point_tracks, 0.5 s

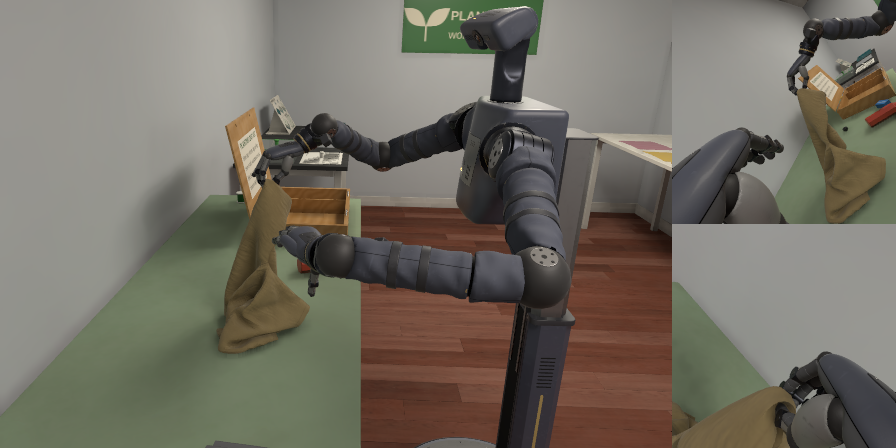R -181 -106 1469, -31 93 22, -90 -21 -39, 0, tips 18 49 119, 22 62 125, 4 60 125, -12 56 122, -28 87 110. L -68 83 1075, -25 60 76, 35 79 -50, 96, tips 15 12 123, 21 -106 124, 4 -106 125, -12 -107 122, -28 -104 102. Base. Camera 1588, 2 -94 -33
0: (281.5, 142.4, 1.442)
1: (272.4, 185.3, 1.473)
2: (265.5, 183.6, 1.465)
3: (0.018, 0.049, 0.119)
4: (0.022, 0.062, 0.125)
5: (0.004, 0.060, 0.125)
6: (-0.012, 0.056, 0.122)
7: (-0.028, 0.087, 0.110)
10: (314.3, 229.3, 0.983)
11: (310.7, 289.1, 1.045)
12: (292.3, 241.1, 1.104)
13: (0.015, 0.012, 0.123)
14: (0.021, -0.106, 0.124)
15: (0.004, -0.106, 0.125)
16: (-0.012, -0.107, 0.122)
17: (-0.028, -0.104, 0.102)
base: (0.000, 0.000, 0.000)

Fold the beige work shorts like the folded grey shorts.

0: (284.0, 122.6, 1.428)
1: (271.8, 165.7, 1.454)
2: (265.0, 163.4, 1.446)
3: (0.019, 0.067, 0.109)
4: (0.020, 0.044, 0.118)
5: (0.004, 0.050, 0.120)
6: (-0.013, 0.056, 0.122)
7: (-0.027, 0.087, 0.110)
10: (311.0, 237.3, 0.963)
11: (305.8, 294.1, 1.035)
12: (292.9, 242.1, 1.089)
